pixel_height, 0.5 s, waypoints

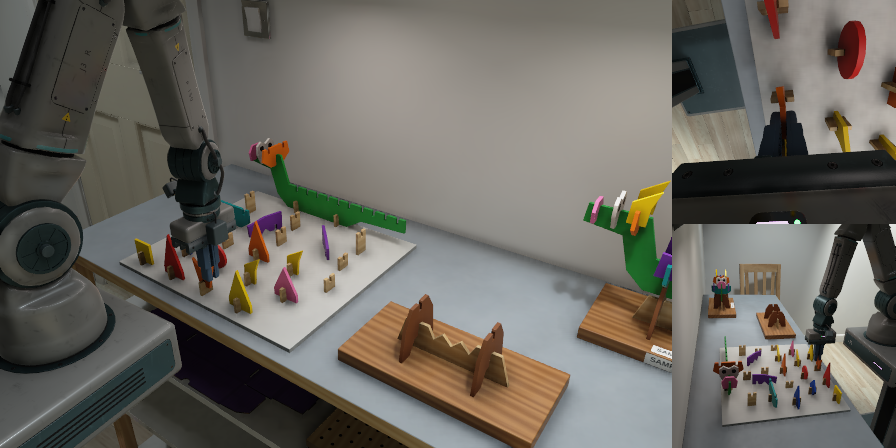R -243 592 907, 0 100 -1, 60 1 80, 5. Base. Camera 653, -1 48 88, 100 2 0

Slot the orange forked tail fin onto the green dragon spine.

R209245117500501500495 B500500500
